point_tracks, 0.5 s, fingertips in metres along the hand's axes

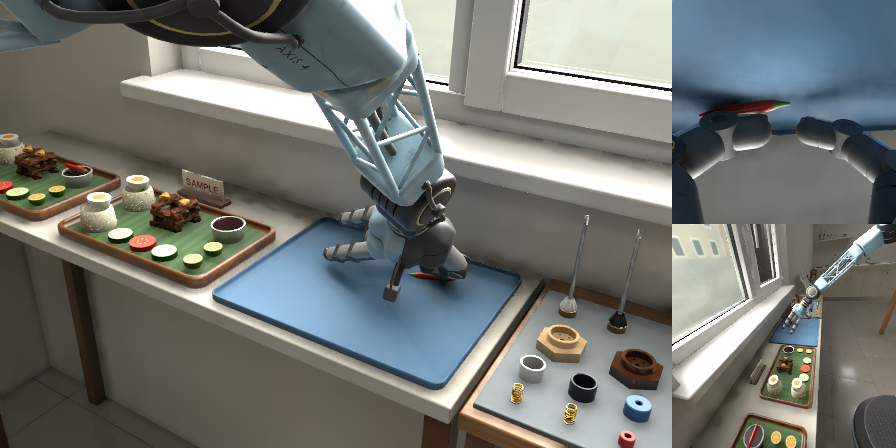R 118 59 1021, 13 38 92, -92 -29 25, 18, tips 0 -22 157, 30 123 159, 0 20 161, -30 122 159. Camera 1336, 2 -89 -45
0: (410.7, 233.1, 0.911)
1: (425.0, 265.8, 1.016)
2: (401.1, 258.1, 1.026)
3 thumb: (0.000, -0.022, 0.157)
4 index: (0.030, 0.123, 0.159)
5 middle: (0.000, 0.020, 0.161)
6 ring: (-0.030, 0.122, 0.159)

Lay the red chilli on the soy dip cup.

0: (400.0, 243.5, 0.885)
1: (415.5, 276.3, 0.990)
2: (390.7, 268.0, 0.999)
3 thumb: (0.000, -0.022, 0.158)
4 index: (0.030, 0.125, 0.157)
5 middle: (0.000, 0.019, 0.160)
6 ring: (-0.030, 0.125, 0.156)
